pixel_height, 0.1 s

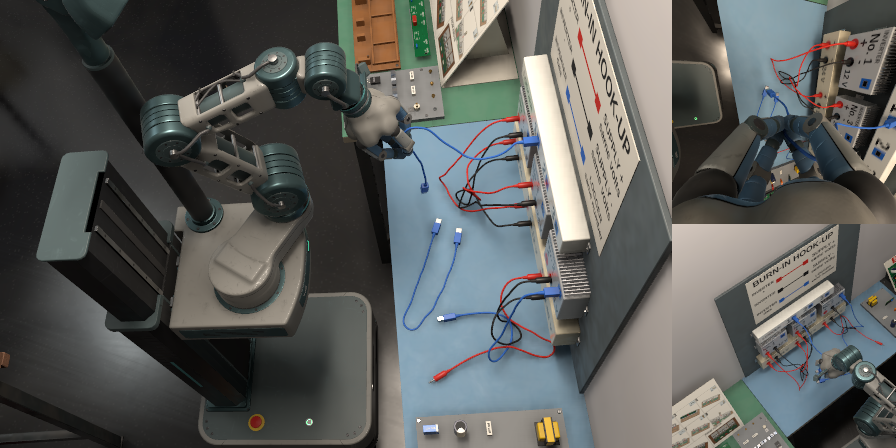R -45 1076 753, 41 91 2, 67 -29 -68, 0, tips 0 -8 160, 10 0 159, 0 9 159, -9 0 161. Base. Camera 1377, -14 87 48, 99 16 0

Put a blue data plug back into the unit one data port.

R401146300t500537471i453500456m500454457r550500452 B500500500
